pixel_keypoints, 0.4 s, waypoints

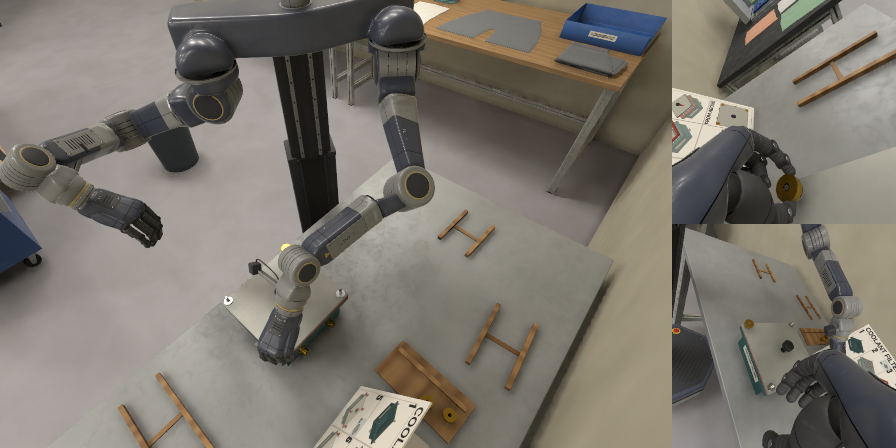R -436 20 794, 5 65 76, 100 0 -6, 40, tips 15 19 124, 21 74 126, 4 74 125, -13 75 122, -28 76 109. L -129 290 800, 5 65 76, 47 -69 55, 10, tips 7 -29 124, 23 -64 125, 6 -44 70, -10 -41 62, -22 -41 55. Base. Camera 916, -5 -65 -76

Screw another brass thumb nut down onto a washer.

R281456500295511500322512500t500500500i500499500m500500500r500500500l500500500 L433654500446681497440692503t491495500i507504500m500500499r500500499l500500500 B500500500
